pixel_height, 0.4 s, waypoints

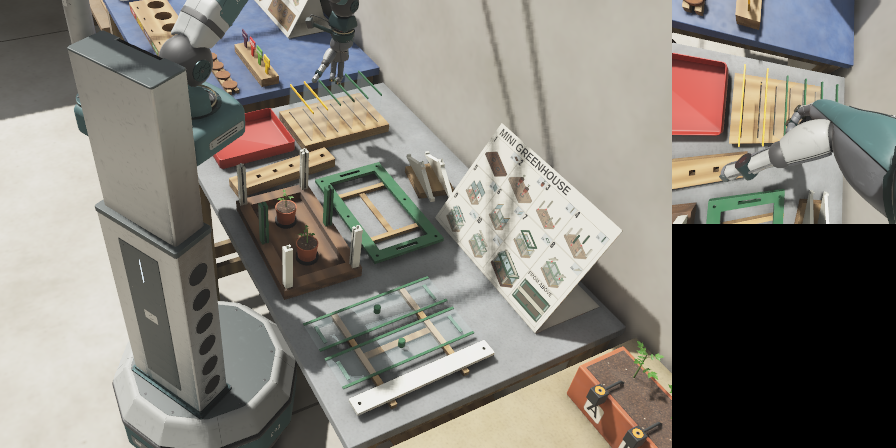R 38 1042 1689, -12 80 -59, 16 60 78, 63, tips 57 -13 116, 23 64 95, 5 66 99. Base. Camera 1233, 3 68 73, 100 -5 0

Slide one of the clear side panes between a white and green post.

R347077176500553500501t470499506i500500500m500500500
